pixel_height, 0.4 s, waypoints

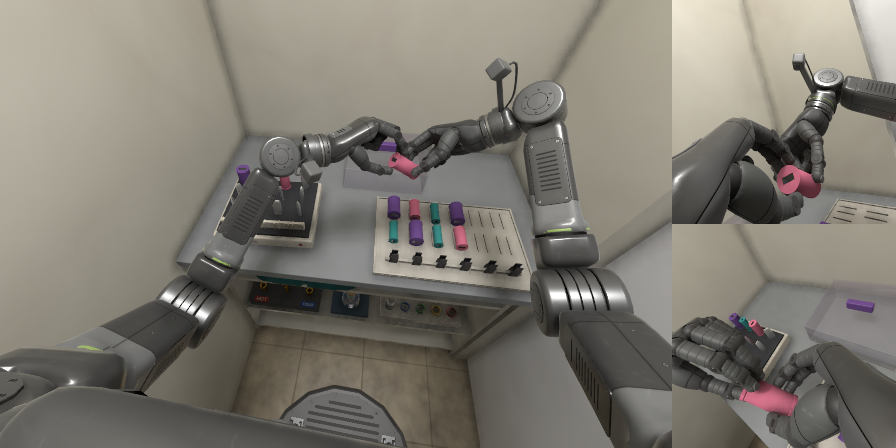R 153 371 445, -72 56 -41, -28 31 91, 25, tips 15 27 124, 24 67 125, 6 67 125, -10 43 56, -22 41 51. L 114 347 442, 80 60 4, -51 72 -48, 28, tips 15 -22 124, 24 -67 125, 7 -63 126, -10 -40 66, -22 -39 60. Base. Head 9 51. Camera 642, 0 78 62, 100 0 0

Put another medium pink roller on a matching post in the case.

R411166272500500500487t501503499i499499499m500499499r500499500l501499500 L394157295500500500481t501485498i499509498m499505497r500500495l502500495 B500500500 E499500
